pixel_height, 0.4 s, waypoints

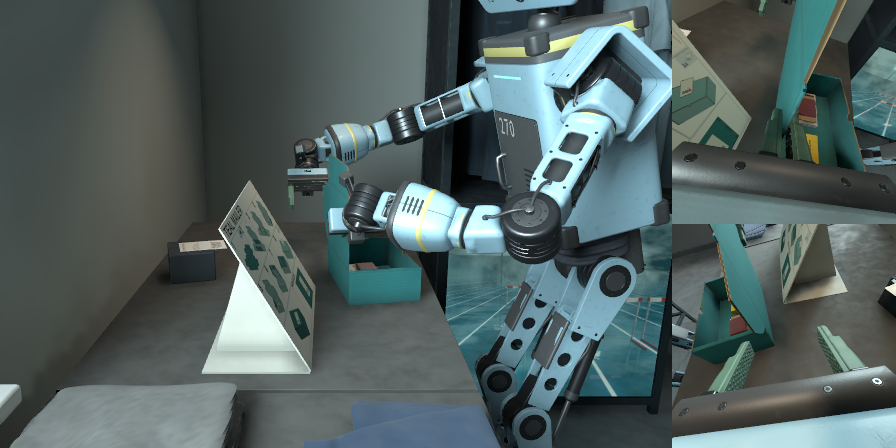R -70 383 1646, 7 51 -85, -100 1 -8, 80. L 28 375 1342, -15 48 87, 99 0 17, 6. Base. Camera 540, 0 26 97, 100 -1 0

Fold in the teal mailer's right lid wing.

R302205157495490500500 L346230165500500500494
